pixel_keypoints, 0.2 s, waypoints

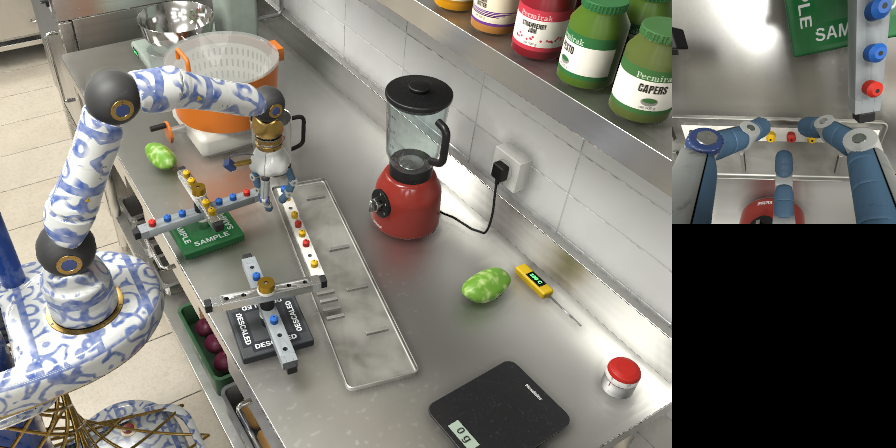R -148 -57 1567, -2 76 65, 19 -63 75, 31, tips 0 -23 147, 21 12 147, -21 12 147. Base. Camera 1107, 2 -76 -65

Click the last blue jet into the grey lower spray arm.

R437377535436449534442430533t500500500i500500500m501500500 B500500500
